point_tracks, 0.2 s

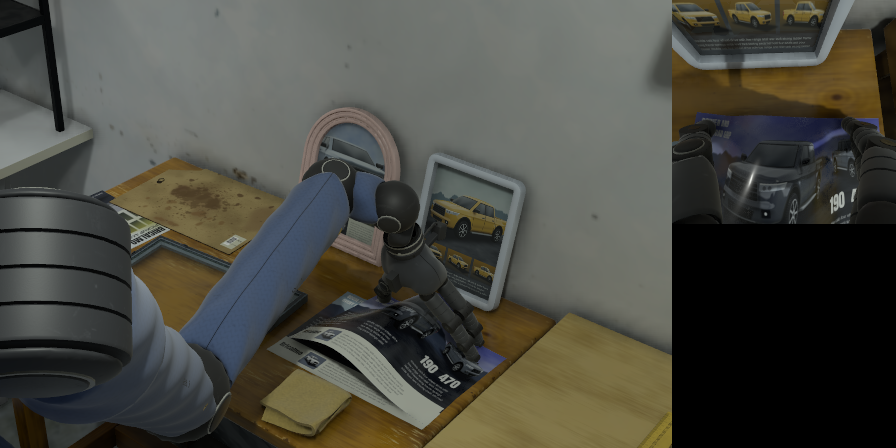R 150 155 1810, 25 68 69, 70 36 -62, 152, tips 0 -100 172, 15 86 178, -15 102 172. Camera 1064, 1 -85 -52
0: (412.7, 270.3, 1.728)
1: (389.0, 297.4, 1.863)
2: (469.2, 341.5, 1.757)
3: (0.000, -0.100, 0.172)
4: (0.015, 0.086, 0.178)
5: (-0.015, 0.102, 0.172)

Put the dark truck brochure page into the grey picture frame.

0: (414.4, 273.8, 1.729)
1: (390.7, 301.3, 1.864)
2: (471.0, 345.0, 1.757)
4: (0.015, 0.074, 0.178)
5: (-0.015, 0.083, 0.178)
